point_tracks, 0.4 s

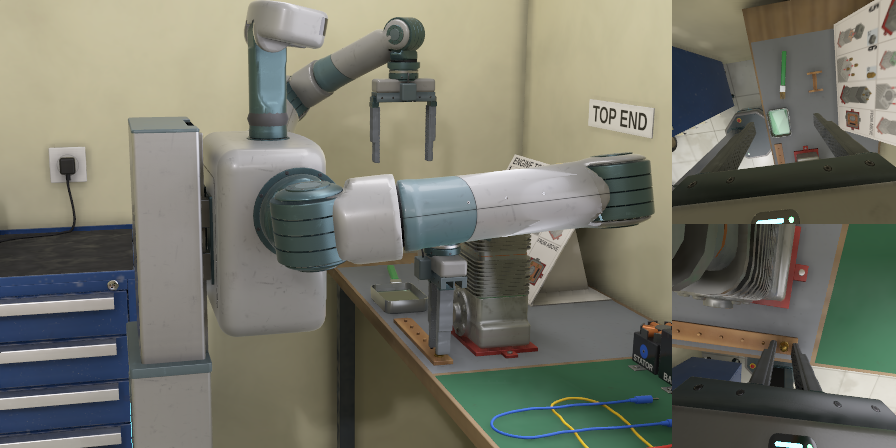R 182 211 1610, 0 98 21, 22 20 -95, 28. L 144 -147 1982, 0 98 21, 98 -5 21, 108. Base. Camera 1428, 0 -98 -21
0: (440.2, 276.9, 1.585)
1: (433.9, 338.3, 1.632)
2: (442.9, 347.2, 1.587)
10: (402.2, 99.4, 1.957)
11: (429.6, 154.1, 1.995)
12: (373.1, 156.1, 1.968)
base: (0.000, 0.000, 0.000)

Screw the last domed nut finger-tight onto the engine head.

0: (440.4, 280.0, 1.586)
1: (434.2, 341.3, 1.634)
2: (443.2, 350.3, 1.588)
10: (402.1, 99.4, 1.957)
11: (429.5, 154.1, 1.995)
12: (373.0, 156.0, 1.968)
